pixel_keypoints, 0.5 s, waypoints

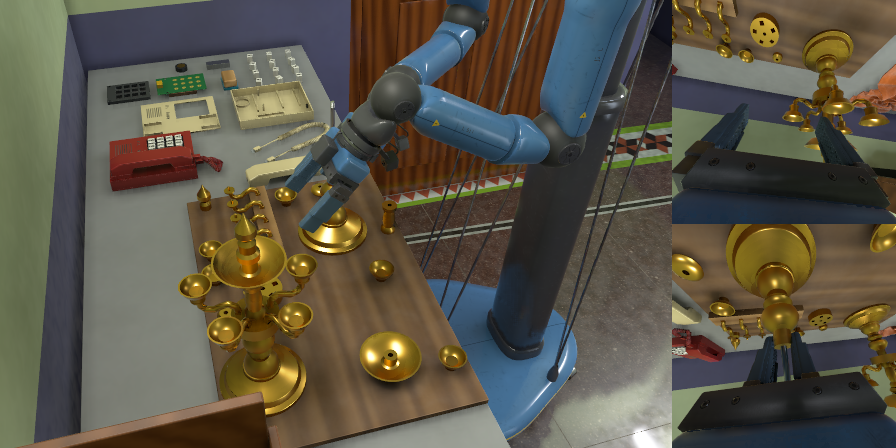R -8 -98 1302, -59 75 28, 43 60 -68, 23. L -53 -34 1037, -64 68 37, 27 64 -72, 94. Base. Camera 955, 0 -75 -66

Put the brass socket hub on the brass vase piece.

R531355500488414504502438496 L514387500 B500500500
